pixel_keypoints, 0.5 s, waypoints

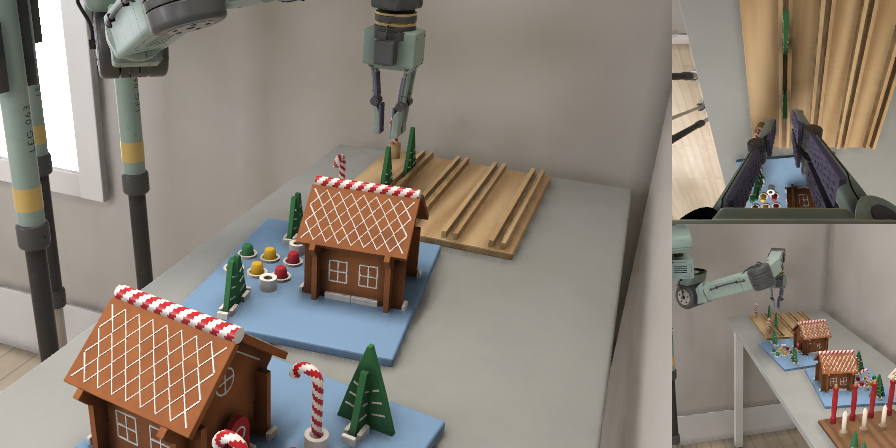R 84 -160 1199, -4 92 40, 92 19 -35, 20. Base. Camera 474, 3 -91 -40

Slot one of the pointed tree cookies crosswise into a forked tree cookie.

R555276516540384516563390516 B500500500
